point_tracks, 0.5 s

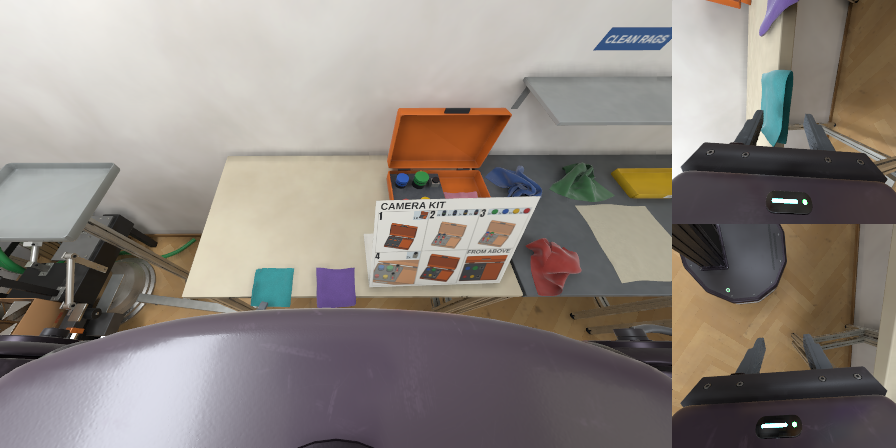R 337 380 633, -15 30 94, 2 -95 31, 55. L -214 268 684, 23 -61 75, 0 78 63, 58. Base. Head 0 60. Camera 728, 0 -50 -87
0: (488.6, 371.6, 0.520)
1: (456.7, 373.4, 0.621)
2: (452.9, 343.2, 0.644)
10: (243.3, 352.6, 0.594)
11: (267.2, 317.8, 0.709)
12: (262.0, 304.2, 0.660)
base: (0.000, 0.000, 0.000)
head: (0.001, 1.051)

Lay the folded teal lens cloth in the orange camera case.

0: (488.6, 371.5, 0.520)
1: (456.8, 373.3, 0.621)
2: (452.9, 343.1, 0.644)
10: (247.6, 339.8, 0.609)
11: (270.6, 307.4, 0.722)
12: (265.9, 294.1, 0.676)
